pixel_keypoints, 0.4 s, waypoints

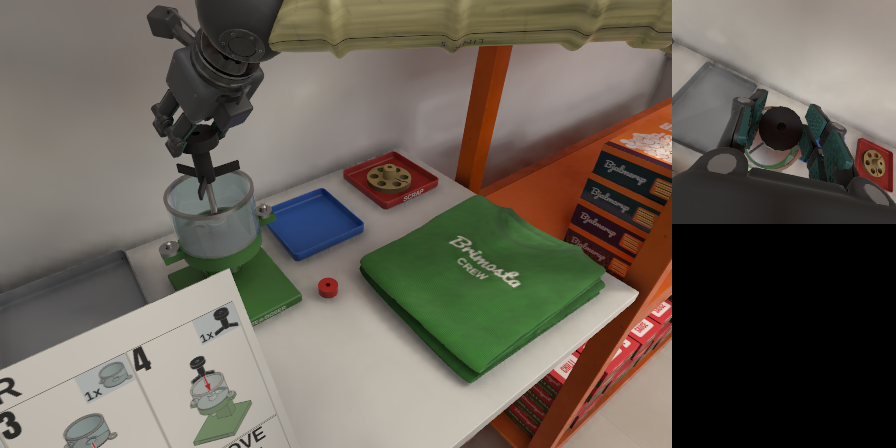R -186 -126 558, -49 24 84, 71 -45 54, 52. Base. Camera 558, -2 -78 -63

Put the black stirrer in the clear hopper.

R389351573346420567384396553 B500500500
